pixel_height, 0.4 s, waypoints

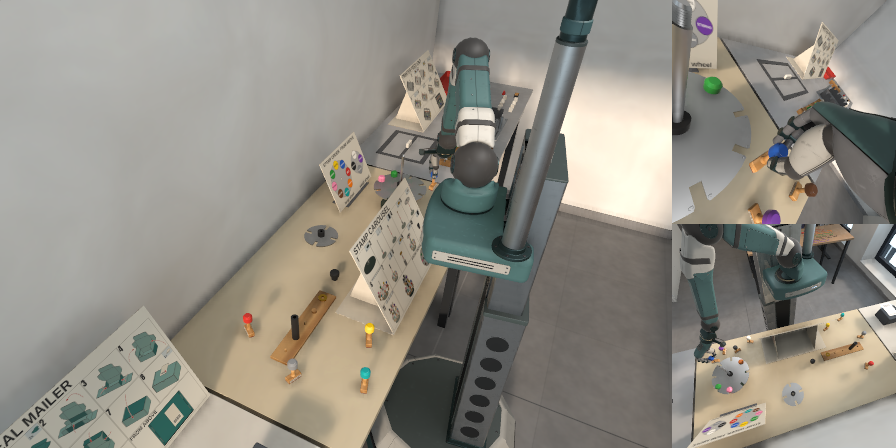R 383 1000 1632, 0 100 -1, 9 1 100, 20, tips 16 29 124, 24 62 126, 7 65 125. Base. Camera 1139, 0 61 79, 100 -1 0

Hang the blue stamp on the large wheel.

R433174129501500500485t501511497i499493498m500495499
